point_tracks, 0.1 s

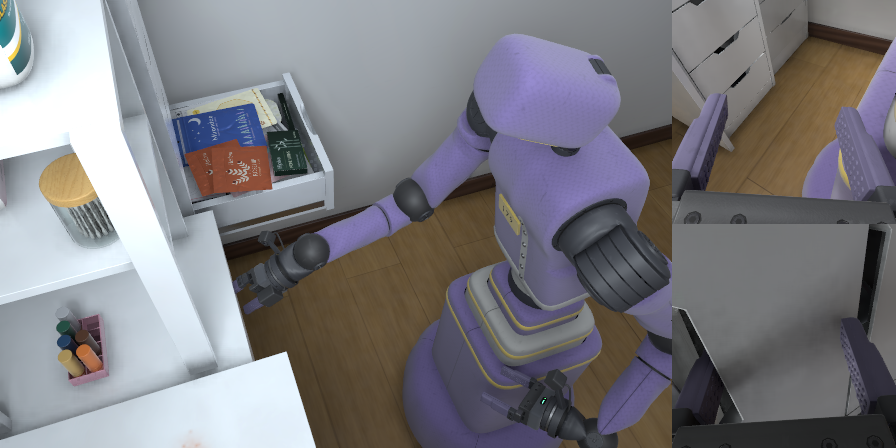R -186 146 1098, -80 54 26, 51 37 78, 68. L 295 294 1068, -77 -34 54, 64 -45 63, 68. Camera 1610, -1 -61 -80
0: (285.6, 267.5, 1.067)
1: (220.4, 294.4, 1.064)
2: (250.5, 307.1, 1.132)
10: (561.6, 418.8, 1.003)
11: (507.9, 370.0, 1.096)
12: (485.6, 400.0, 1.040)

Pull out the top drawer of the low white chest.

0: (293.6, 262.9, 1.069)
1: (229.7, 292.0, 1.068)
2: (260.4, 304.2, 1.135)
10: (561.4, 419.0, 1.003)
11: (507.8, 370.2, 1.096)
12: (485.5, 400.1, 1.040)
